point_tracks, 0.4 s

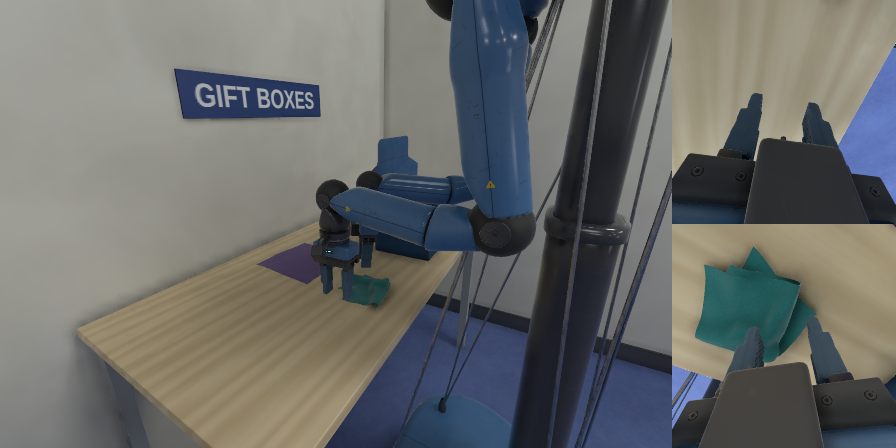R 84 104 922, -3 94 33, -7 -33 94, 48. L 4 155 732, 4 95 31, 83 14 -53, 44. Base. Camera 471, -4 -95 -31
0: (366.3, 219.6, 0.882)
1: (365.3, 263.3, 0.890)
2: (361.8, 253.2, 0.954)
10: (334.4, 241.4, 0.695)
11: (348.4, 292.5, 0.715)
12: (325.4, 285.7, 0.749)
base: (0.000, 0.000, 0.000)

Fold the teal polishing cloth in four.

0: (359.0, 221.4, 0.892)
1: (356.7, 264.6, 0.899)
2: (359.7, 254.9, 0.962)
